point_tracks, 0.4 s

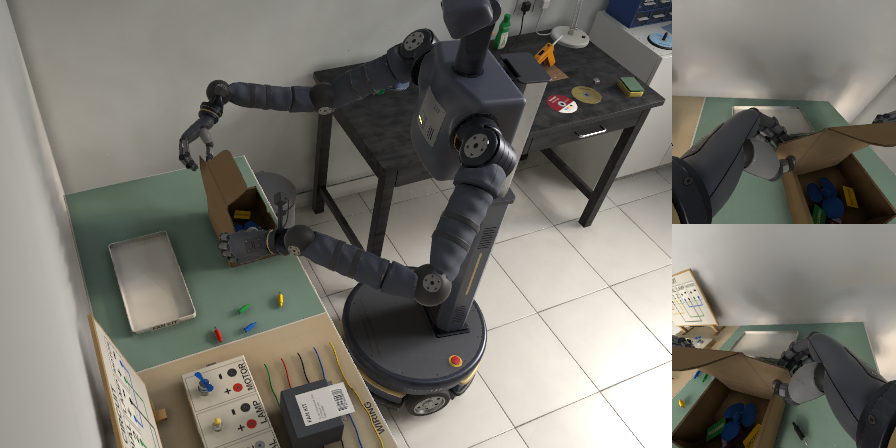R -374 -167 1796, 26 96 -4, -91 23 -35, 21, tips 15 30 124, 21 65 125, 4 67 125, -12 66 122, -28 68 109. L -254 29 1619, -38 -10 92, 91 -24 35, 22, tips 15 -30 124, 21 -67 125, 4 -66 125, -13 -66 122, -27 -68 109. Base. Camera 1366, 8 -70 -71
0: (189.4, 121.6, 1.802)
1: (207.6, 161.5, 1.804)
2: (193.1, 164.4, 1.789)
3: (0.015, 0.030, 0.124)
4: (0.021, 0.065, 0.125)
5: (0.004, 0.067, 0.125)
6: (-0.012, 0.066, 0.122)
7: (-0.028, 0.068, 0.109)
10: (245.8, 240.3, 1.509)
11: (241.7, 232.4, 1.627)
12: (225.6, 236.5, 1.612)
13: (0.015, -0.030, 0.124)
14: (0.021, -0.067, 0.125)
15: (0.004, -0.066, 0.125)
16: (-0.013, -0.066, 0.122)
17: (-0.027, -0.068, 0.109)
base: (0.000, 0.000, 0.000)

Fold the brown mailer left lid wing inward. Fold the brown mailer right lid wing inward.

0: (189.7, 122.5, 1.800)
1: (207.2, 162.5, 1.802)
2: (194.2, 165.2, 1.789)
3: (0.015, 0.032, 0.125)
4: (0.021, 0.062, 0.126)
5: (0.004, 0.062, 0.125)
6: (-0.012, 0.061, 0.122)
7: (-0.028, 0.064, 0.109)
10: (245.3, 239.6, 1.510)
11: (240.1, 232.1, 1.627)
12: (226.2, 235.6, 1.614)
13: (0.014, -0.033, 0.124)
14: (0.021, -0.064, 0.126)
15: (0.004, -0.061, 0.125)
16: (-0.013, -0.061, 0.122)
17: (-0.027, -0.064, 0.109)
